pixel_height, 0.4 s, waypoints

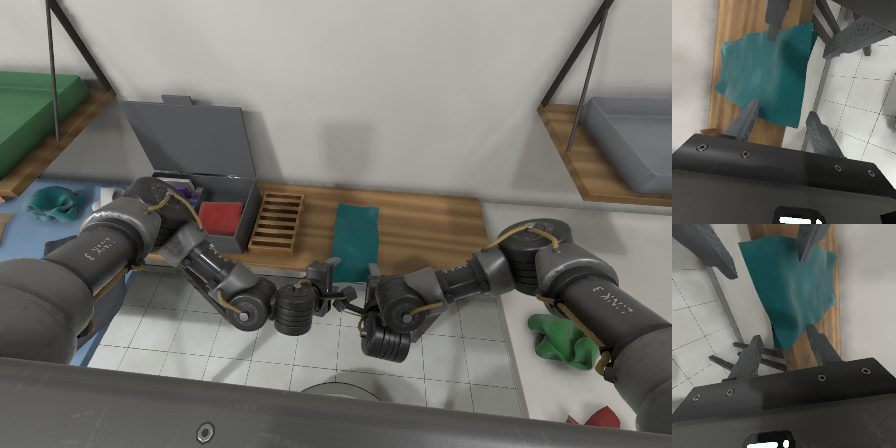R 89 677 310, -1 57 82, 6 -82 57, 61. L -3 675 323, 36 67 65, -7 72 -69, 66. Base. Head 6 54. Camera 679, 0 81 58, 100 0 0

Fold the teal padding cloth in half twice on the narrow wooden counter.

R371274007500500500500 L334269005499501499500 B499500500
